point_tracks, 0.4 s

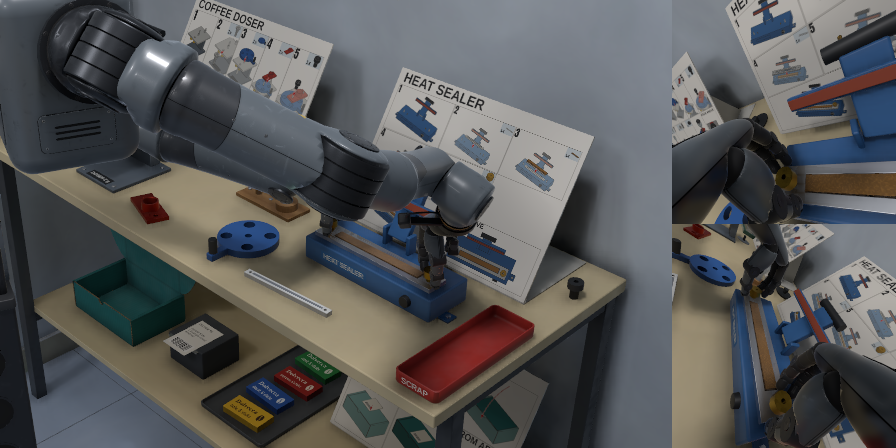R 158 77 1731, -2 88 48, -10 -48 87, 35, tips 17 21 124, 26 72 125, 6 72 124, -13 42 61. L -10 -7 1868, -1 87 50, -20 49 -85, 36, tips 17 -21 123, 26 -73 125, 6 -74 124, -13 -42 61. Base. Camera 1001, 2 -87 -50
0: (436.4, 205.4, 1.674)
1: (435.0, 279.1, 1.708)
2: (428.9, 261.7, 1.755)
3: (0.017, 0.021, 0.124)
4: (0.026, 0.072, 0.125)
5: (0.006, 0.072, 0.124)
6: (-0.013, 0.042, 0.061)
10: (329.6, 158.0, 1.808)
11: (325.9, 226.8, 1.844)
12: (332.5, 211.3, 1.892)
13: (0.017, -0.021, 0.123)
14: (0.026, -0.073, 0.125)
15: (0.006, -0.074, 0.124)
16: (-0.013, -0.042, 0.061)
base: (0.000, 0.000, 0.000)

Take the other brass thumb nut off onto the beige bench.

0: (436.3, 206.2, 1.674)
1: (425.5, 278.8, 1.711)
2: (436.7, 262.5, 1.755)
3: (0.017, 0.020, 0.124)
4: (0.026, 0.073, 0.125)
5: (0.006, 0.073, 0.124)
6: (-0.013, 0.040, 0.067)
10: (329.5, 158.4, 1.809)
11: (318.1, 225.4, 1.850)
12: (339.5, 213.5, 1.887)
13: (0.017, -0.020, 0.123)
14: (0.026, -0.074, 0.125)
16: (-0.013, -0.040, 0.066)
